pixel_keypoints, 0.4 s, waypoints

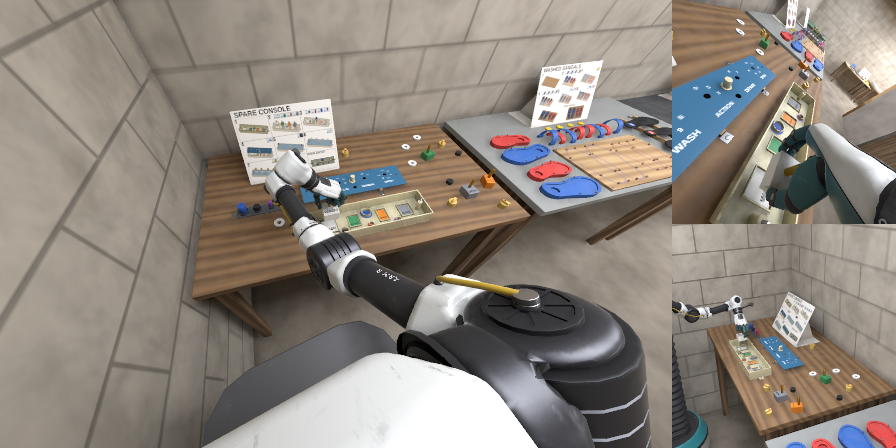R -25 -72 801, 0 61 79, 97 -20 15, 51, tips 15 13 125, 24 79 125, 6 79 125, -10 43 56, -22 42 51. Base. Head -25 52. Camera 704, 0 -61 -79

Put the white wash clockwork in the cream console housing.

R490439524483478522499474519t501519498i499491499m499491498r500500500l501500500 B500500500 E501500
